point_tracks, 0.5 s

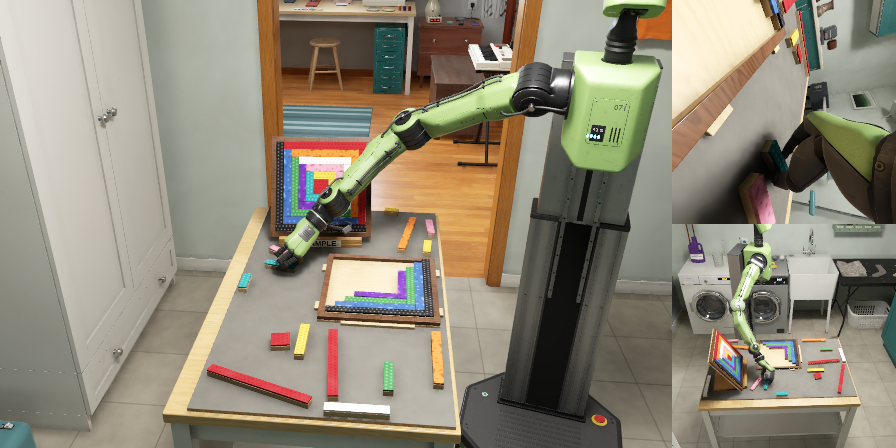R -147 108 1743, -62 57 54, -31 46 -84, 11, tips 16 29 125, 15 65 126, 7 43 74, -10 40 66. Base. Camera 946, 0 -88 -47
0: (307.6, 238.0, 1.679)
1: (283.4, 259.6, 1.756)
2: (279.2, 265.2, 1.730)
3: (0.016, 0.029, 0.125)
4: (0.015, 0.065, 0.126)
5: (0.007, 0.043, 0.074)
6: (-0.010, 0.040, 0.066)
base: (0.000, 0.000, 0.000)

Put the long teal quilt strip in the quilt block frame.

0: (307.6, 238.0, 1.679)
1: (282.7, 260.5, 1.751)
2: (279.9, 264.2, 1.735)
3: (0.017, 0.045, 0.120)
4: (0.018, 0.047, 0.121)
5: (0.007, 0.044, 0.071)
6: (-0.010, 0.040, 0.063)
